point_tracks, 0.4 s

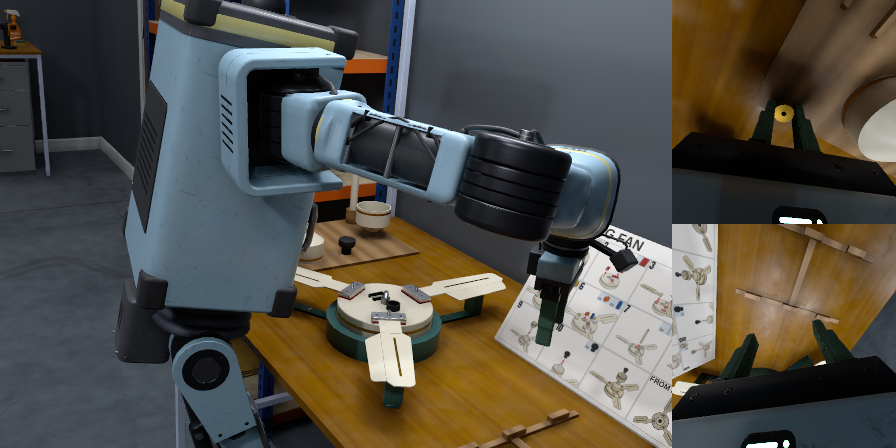R 318 151 1018, -6 94 34, -49 27 -83, 74. L -139 98 1611, -6 94 32, 65 -21 73, 23. Base. Camera 668, 6 -94 -34
0: (563.4, 249.6, 0.978)
1: (556.4, 312.7, 1.057)
2: (542.1, 337.3, 0.979)
10: (277.7, 216.5, 1.572)
11: (282.4, 262.6, 1.627)
12: (269.4, 267.3, 1.595)
base: (0.000, 0.000, 0.000)

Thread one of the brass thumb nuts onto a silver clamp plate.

0: (563.3, 249.5, 0.978)
1: (556.2, 312.6, 1.057)
2: (542.0, 337.2, 0.979)
10: (280.7, 208.7, 1.570)
11: (283.4, 255.7, 1.620)
12: (274.4, 259.1, 1.597)
